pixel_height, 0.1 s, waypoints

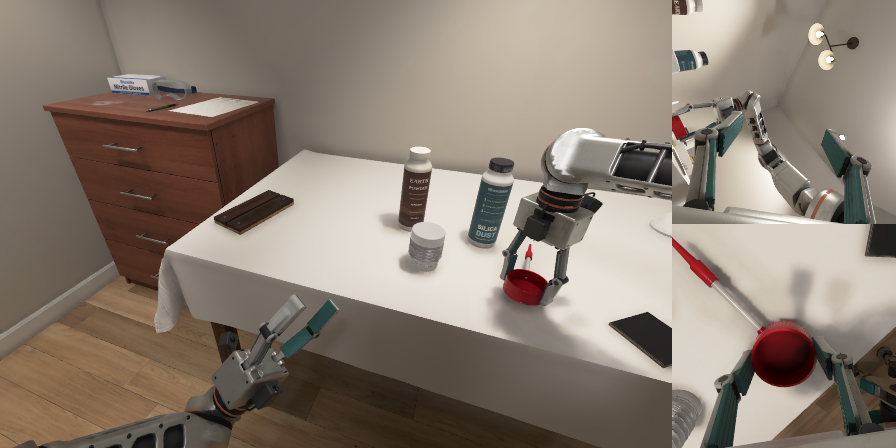R 383 456 520, 0 100 -1, 51 0 -86, 75. L -35 386 381, 67 -68 30, -41 -67 -61, 103. Camera 508, 0 52 85, 100 0 0

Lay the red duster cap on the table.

R522292026501500500479 L312307123501500501499
